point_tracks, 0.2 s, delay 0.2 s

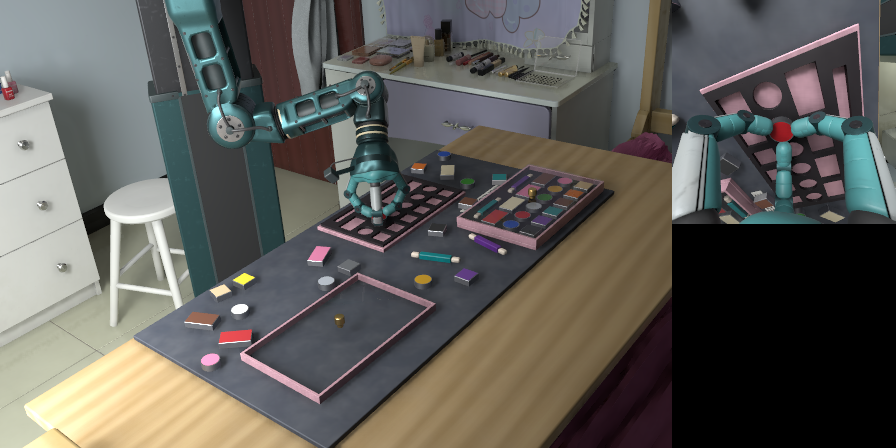R 82 -11 1485, 10 88 47, 3 -48 88, 24, tips 0 -23 137, 16 9 136, -17 10 136. Base. Camera 730, -10 -88 -47
0: (372.9, 160.7, 1.429)
1: (377.7, 222.8, 1.466)
2: (377.4, 212.1, 1.505)
3: (0.000, -0.023, 0.137)
4: (0.016, 0.009, 0.136)
5: (-0.017, 0.010, 0.136)
base: (0.000, 0.000, 0.000)

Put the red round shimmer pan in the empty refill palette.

0: (373.0, 161.3, 1.429)
1: (377.8, 223.4, 1.467)
2: (377.5, 212.5, 1.506)
3: (0.000, -0.024, 0.137)
4: (0.017, 0.009, 0.136)
5: (-0.018, 0.010, 0.136)
